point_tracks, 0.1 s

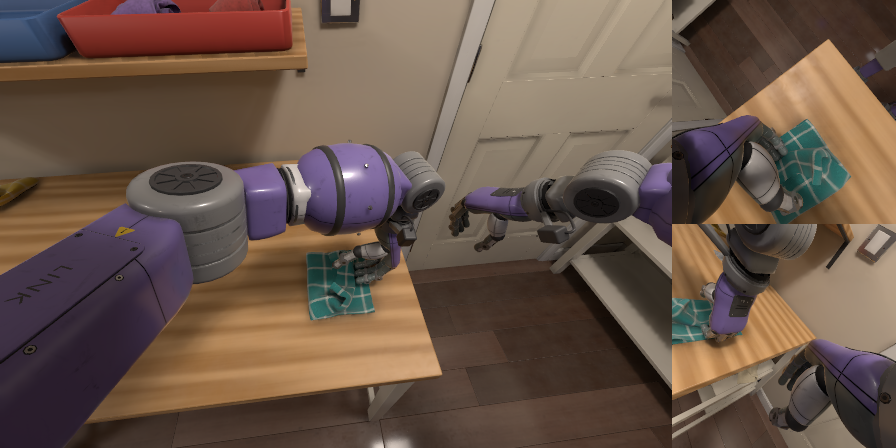R 256 26 532, 0 66 75, -59 -61 53, 34, tips 15 23 124, 21 71 125, 4 72 125, -12 71 121. L 29 91 542, -77 47 42, -63 -47 -62, 56, tips 15 -11 125, 21 -82 125, 4 -83 125, -12 -83 121. Base. Head -6 49. Camera 1320, 0 -66 -75
0: (494.6, 189.8, 0.442)
1: (479.4, 245.5, 0.518)
2: (456.0, 227.8, 0.547)
3: (0.015, 0.023, 0.124)
4: (0.021, 0.071, 0.125)
5: (0.004, 0.072, 0.125)
6: (-0.012, 0.071, 0.121)
10: (403.6, 242.4, 0.491)
11: (337.9, 262.2, 0.518)
12: (360.9, 276.2, 0.566)
13: (0.015, -0.011, 0.125)
14: (0.021, -0.082, 0.125)
15: (0.004, -0.083, 0.125)
16: (-0.012, -0.083, 0.121)
base: (0.000, 0.000, 0.000)
head: (-0.101, 0.850)

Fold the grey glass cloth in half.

0: (494.3, 190.1, 0.442)
1: (479.4, 245.8, 0.518)
2: (455.8, 228.0, 0.547)
3: (0.015, 0.022, 0.124)
4: (0.021, 0.071, 0.126)
6: (-0.012, 0.071, 0.122)
10: (402.5, 241.1, 0.488)
11: (337.0, 261.7, 0.517)
12: (360.7, 275.6, 0.564)
16: (-0.012, -0.082, 0.121)
head: (-0.100, 0.848)
